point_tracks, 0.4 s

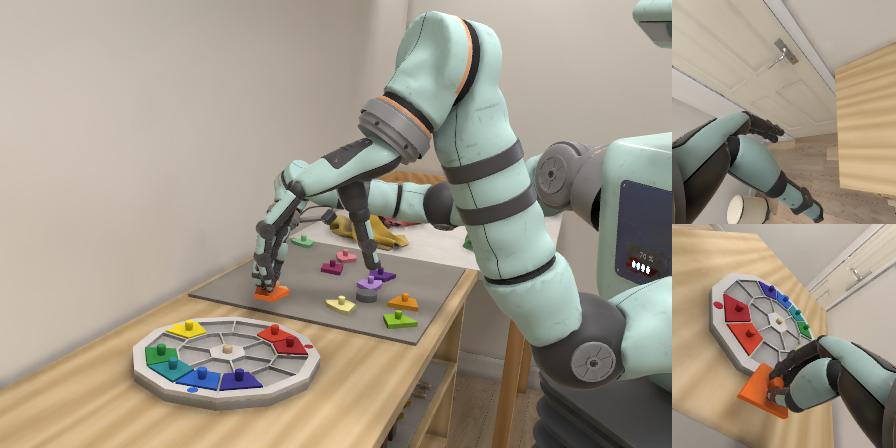R -124 112 1264, -8 97 24, -49 17 -85, 4, tips 12 29 104, 21 48 106, 5 45 105. L -14 33 595, -7 97 24, 93 -2 36, 81, tips 13 10 103, 18 -89 104, 3 -89 105. Base. Camera 504, 8 -97 -24
0: (271.7, 220.5, 1.235)
1: (271.9, 281.4, 1.274)
2: (264.2, 284.6, 1.254)
3: (0.012, 0.029, 0.104)
4: (0.021, 0.048, 0.106)
5: (0.005, 0.045, 0.105)
10: (329.0, 123.2, 0.566)
11: (371.8, 258.7, 0.613)
12: (263.3, 263.0, 0.577)
13: (0.013, 0.010, 0.103)
14: (0.018, -0.089, 0.104)
15: (0.003, -0.089, 0.105)
base: (0.000, 0.000, 0.000)

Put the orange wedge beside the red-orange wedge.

0: (253.9, 241.1, 1.176)
1: (252.7, 304.6, 1.214)
2: (247.9, 308.1, 1.195)
3: (0.014, 0.041, 0.100)
4: (0.018, 0.038, 0.102)
5: (0.005, 0.041, 0.103)
